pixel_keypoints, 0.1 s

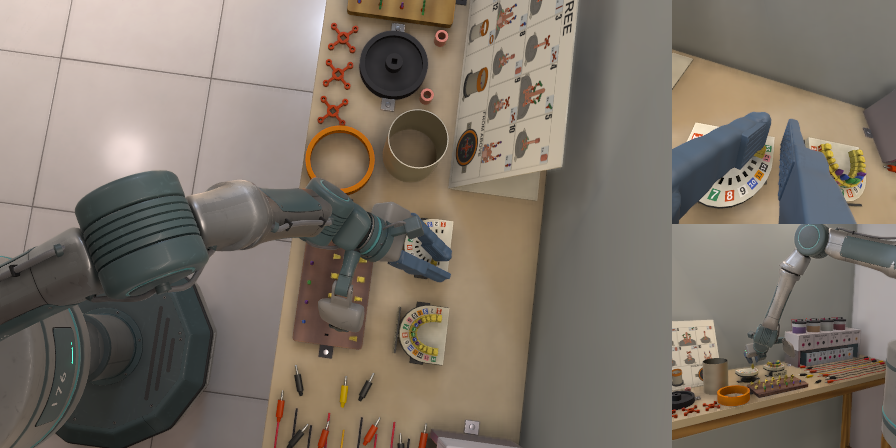R 166 75 1213, 76 37 53, -28 93 -26, 15. Base. Camera 1301, 1 -13 -99

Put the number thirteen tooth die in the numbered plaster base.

R549531499603558502598589501 B500500500
